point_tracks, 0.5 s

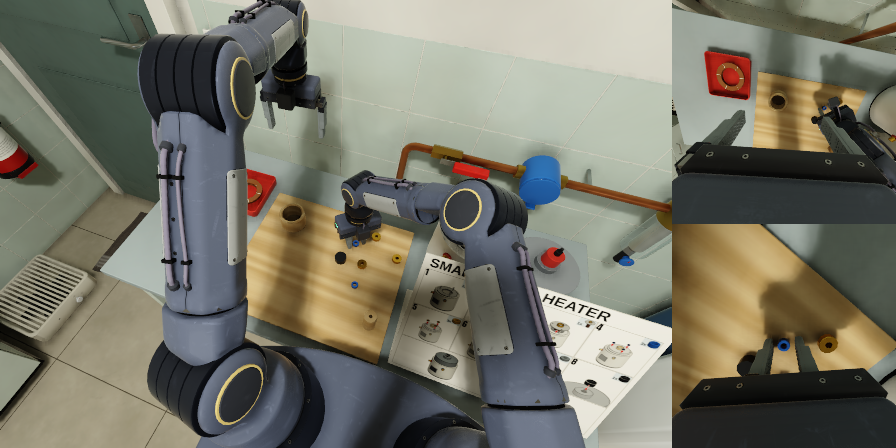R 56 49 921, 0 56 83, 94 -27 18, 31. L -90 -221 755, 0 57 82, 96 22 -15, 110. Base. Head 20 56. Camera 811, 0 -56 -83
0: (357.4, 215.5, 0.822)
1: (346.6, 243.3, 0.917)
2: (363.7, 238.1, 0.926)
10: (289.6, 77.0, 0.656)
11: (322.8, 131.2, 0.745)
12: (268.8, 120.9, 0.765)
base: (0.000, 0.000, 0.000)
head: (0.345, 0.971)

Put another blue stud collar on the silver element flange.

0: (357.8, 213.9, 0.816)
1: (351.0, 240.8, 0.913)
2: (359.9, 238.1, 0.918)
head: (0.343, 0.970)
